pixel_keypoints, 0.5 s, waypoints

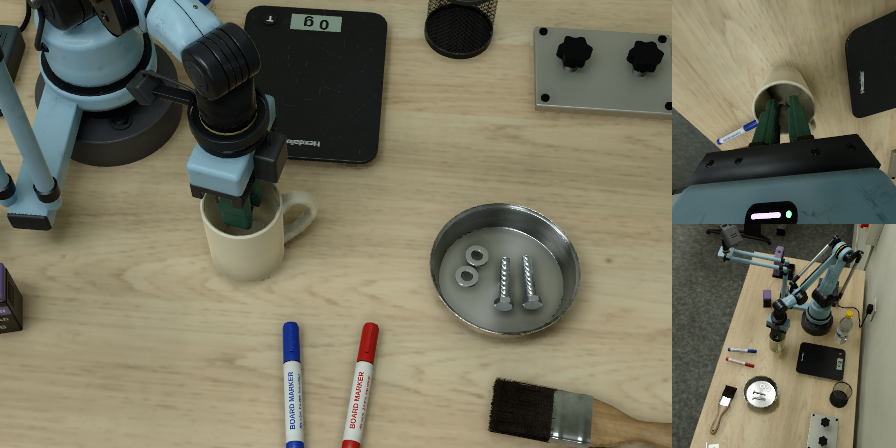R -92 -19 1004, 0 52 85, 30 -82 50, 17. Camera 1820, 0 -52 -85

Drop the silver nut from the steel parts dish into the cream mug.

R398390527404505529411482520
